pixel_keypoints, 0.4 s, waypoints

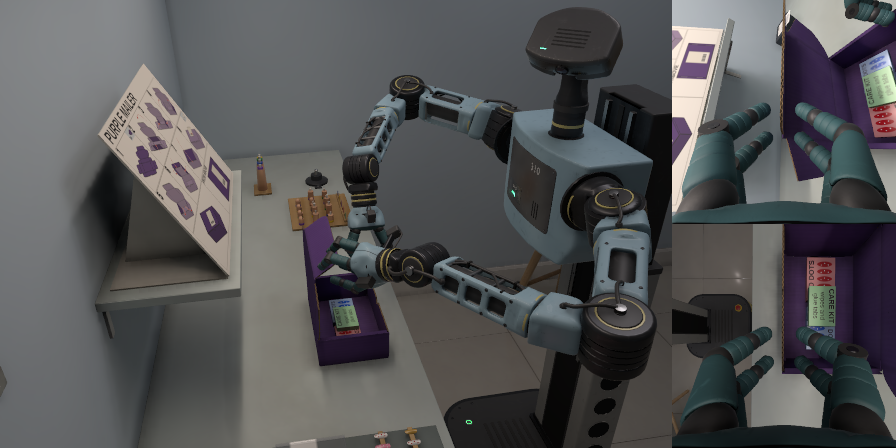R 79 91 1347, 10 99 5, -99 10 -12, 24, tips 19 -20 131, 19 20 131, -19 20 131, -19 -20 131. L -3 82 1126, -69 6 72, 56 68 48, 25, tips 19 19 131, 19 -22 130, -19 -20 131, -19 20 131. Base. Camera 1620, -4 -87 -49

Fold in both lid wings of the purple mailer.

R501425542518495525496498524t500500500i500500500m500500500r500500500 L526547395508571419489563427t500501500i500501500m500500500r500500500 B500500500
